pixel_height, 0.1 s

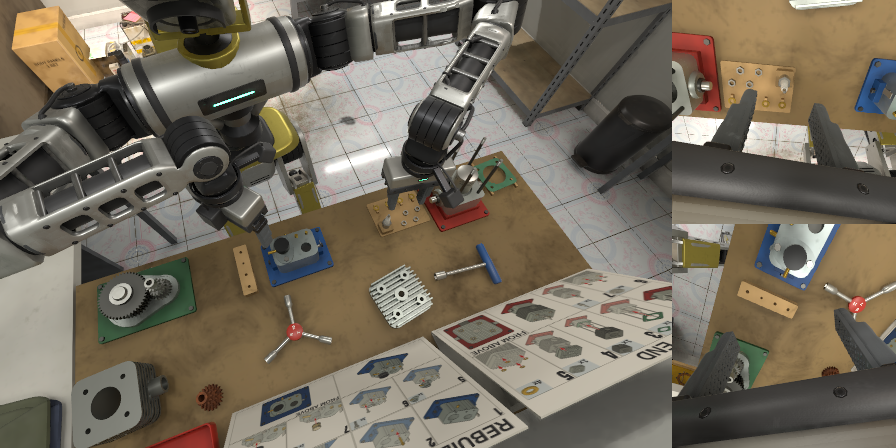R -167 508 253, 0 100 0, 85 0 -53, 90. L 137 544 329, 0 100 1, -98 0 -21, 50. Base. Camera 736, 0 89 45, 100 1 0

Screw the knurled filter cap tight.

done
